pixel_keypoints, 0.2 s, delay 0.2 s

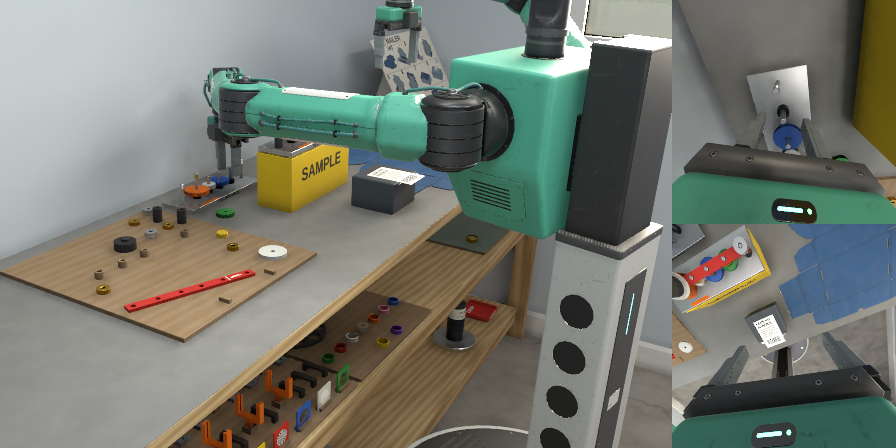R 140 -380 1766, -3 93 38, 69 -26 68, 110. L -261 -137 1856, -3 92 38, 65 31 -70, 52. Base. Camera 1496, 3 -93 -38

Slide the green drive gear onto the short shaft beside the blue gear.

R562175499541259500576250500 L389329458399410457384398460 B500500500
